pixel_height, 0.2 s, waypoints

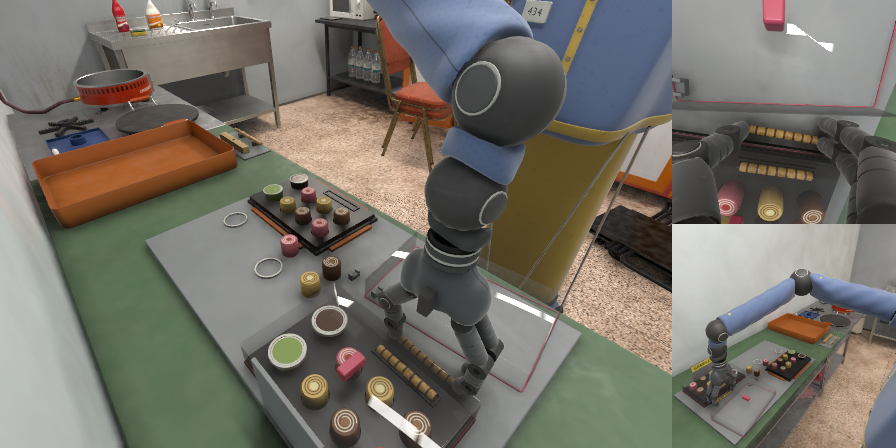R 123 453 302, 0 100 -1, 74 0 -68, 91, tips 0 -57 177, 15 55 178, -15 57 178. Camera 490, -1 60 80, 100 2 0

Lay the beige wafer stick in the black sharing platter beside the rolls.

R428349037500500500497t500502499i500500500m500497500
